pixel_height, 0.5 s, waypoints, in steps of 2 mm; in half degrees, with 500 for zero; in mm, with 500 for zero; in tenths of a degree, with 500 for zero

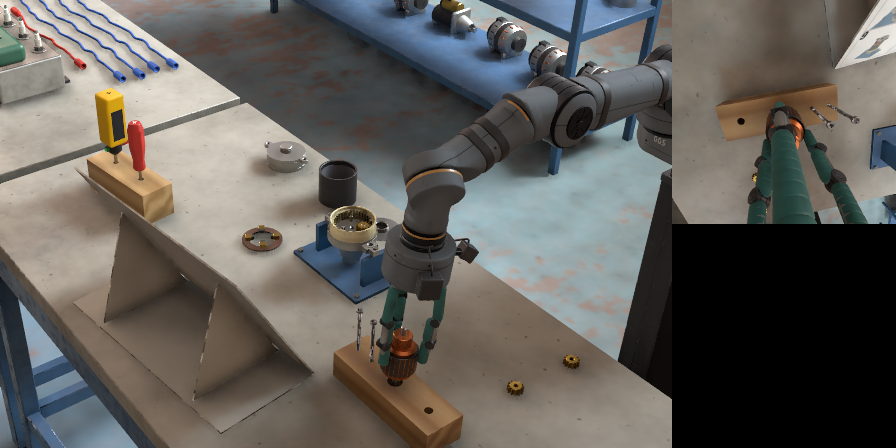R 122 1036 1160, -9 100 -3, -94 -8 32, 55. Base. Camera 1953, 1 57 82, 100 -2 0

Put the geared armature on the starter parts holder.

R399355450500500500491
